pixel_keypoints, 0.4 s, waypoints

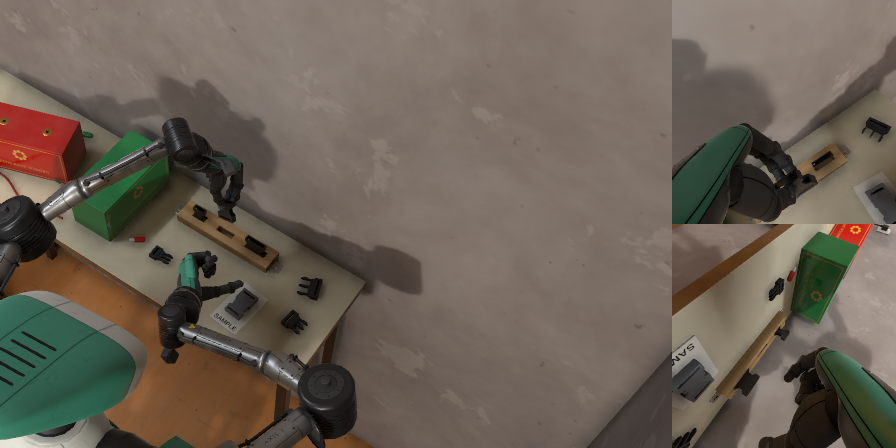R -225 96 1782, 72 -21 67, -65 -56 52, 47, tips 15 4 125, 15 89 125, 6 44 74, -10 40 65, -21 38 57. L -222 -46 1800, -6 78 63, -59 48 -65, 7, tips 15 -34 124, 24 -56 126, 6 -57 125, -10 -42 56, -22 -41 51. Camera 2455, 9 -57 -82

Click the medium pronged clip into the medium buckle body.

R359582497410609503401570499t500500500i500500500m500500500r500500501l500501502 L393414525388476536394468532t501485495i498509497m500507497r500498499l500500500
